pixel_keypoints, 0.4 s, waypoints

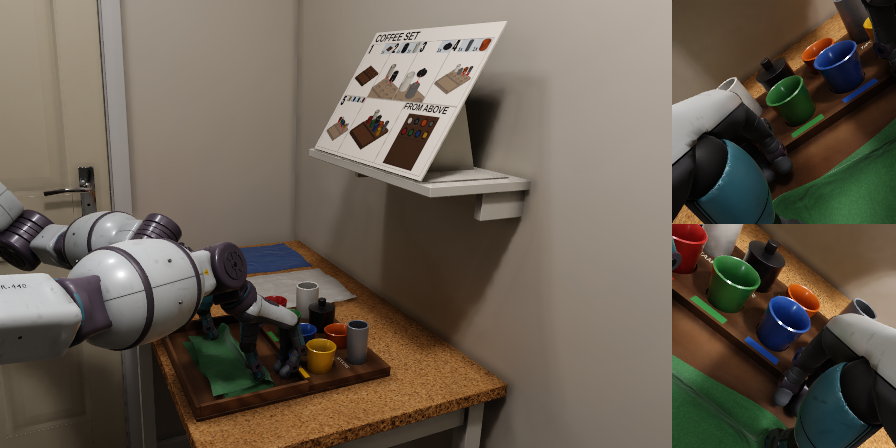R -124 272 1063, -3 97 25, 83 -11 55, 24, tips 21 36 153, 30 80 154, 6 80 154. L -229 223 1219, 9 94 32, -91 21 -37, 49, tips 21 -21 154, 30 -91 155, 6 -91 155. Base. Camera 570, 4 -97 -26

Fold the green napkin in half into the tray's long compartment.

R434606494421700493445691496t500500500i500500500m500500500 L385561496380643497408631495t500497500i500500500m500501500 B500500500
